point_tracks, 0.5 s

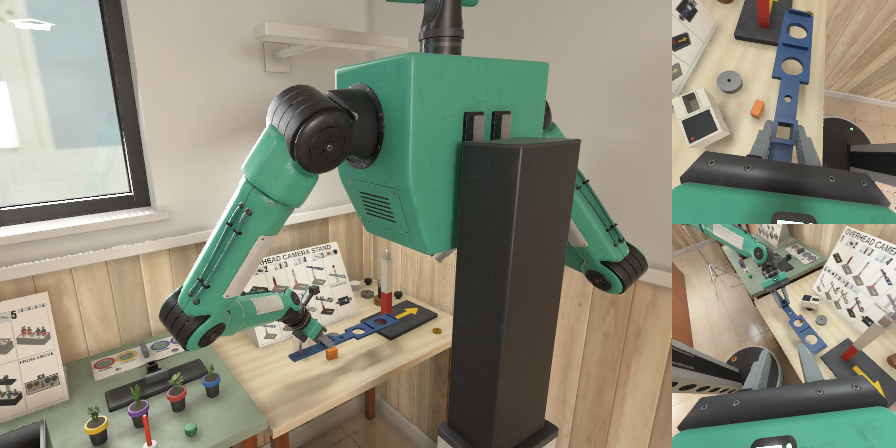R 299 91 1204, -73 68 2, -22 -26 94, 40. L -30 349 1204, 54 63 56, 58 20 -79, 32. Base. Camera 766, -3 -96 -26
0: (464.7, 226.3, 1.202)
1: (439.8, 257.0, 1.175)
2: (430.5, 250.3, 1.232)
10: (301.5, 320.0, 1.137)
11: (330.1, 343.7, 1.183)
12: (320.2, 336.2, 1.225)
base: (0.000, 0.000, 0.000)

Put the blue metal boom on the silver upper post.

0: (464.7, 226.3, 1.201)
1: (439.8, 257.1, 1.175)
2: (430.6, 250.3, 1.232)
10: (327.4, 284.8, 1.169)
11: (351.4, 306.1, 1.230)
12: (347.4, 303.8, 1.245)
